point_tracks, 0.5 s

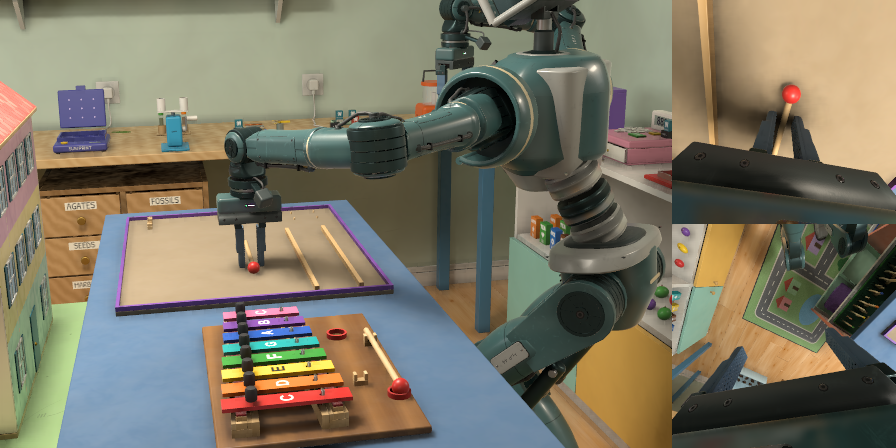R 281 -297 2121, 2 96 26, -56 23 -80, 110. L -152 64 1609, 2 96 27, -98 6 -17, 23. Base. Camera 505, -2 -96 -26
0: (454.3, 46.1, 2.089)
1: (465.6, 94.4, 2.173)
2: (440.5, 100.8, 2.069)
10: (247.5, 193.7, 1.577)
11: (238.5, 259.4, 1.606)
12: (262.2, 257.7, 1.613)
base: (0.000, 0.000, 0.000)

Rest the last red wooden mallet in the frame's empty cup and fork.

10: (247.8, 193.4, 1.578)
11: (244.8, 258.8, 1.608)
12: (255.9, 258.0, 1.611)
